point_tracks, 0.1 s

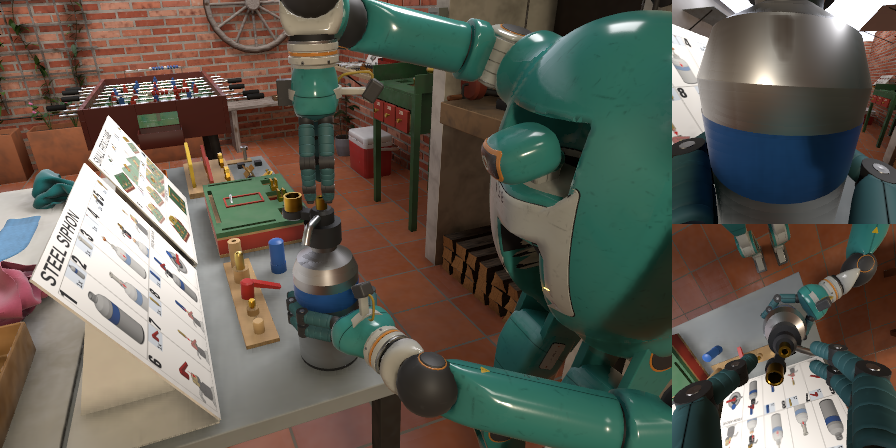R -22 -58 615, 3 90 43, 2 43 -90, 57, tips 0 -38 145, 12 36 147, -12 36 147. L -24 109 717, -56 -34 76, 83 -28 49, 74, tips 0 46 145, 12 -45 146, -12 -45 146. Base. Camera 501, -4 -90 -43
0: (313.9, 87.5, 0.563)
1: (318.9, 170.3, 0.650)
2: (318.0, 190.5, 0.580)
3: (0.000, -0.038, 0.145)
4: (0.012, 0.036, 0.147)
5: (-0.012, 0.036, 0.147)
10: (366.6, 332.8, 0.626)
11: (344.0, 282.7, 0.740)
12: (293.2, 303.8, 0.694)
13: (0.000, 0.046, 0.145)
14: (0.012, -0.045, 0.146)
15: (-0.012, -0.045, 0.146)
base: (0.000, 0.000, 0.000)

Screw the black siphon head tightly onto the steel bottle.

0: (312.8, 87.4, 0.562)
1: (305.7, 171.6, 0.645)
2: (331.7, 188.7, 0.584)
3: (0.000, -0.038, 0.146)
5: (-0.012, 0.035, 0.147)
10: (366.5, 333.2, 0.626)
11: (340.1, 284.6, 0.736)
12: (297.5, 302.5, 0.698)
13: (0.000, 0.019, 0.143)
14: (0.012, -0.020, 0.142)
15: (-0.012, -0.020, 0.142)
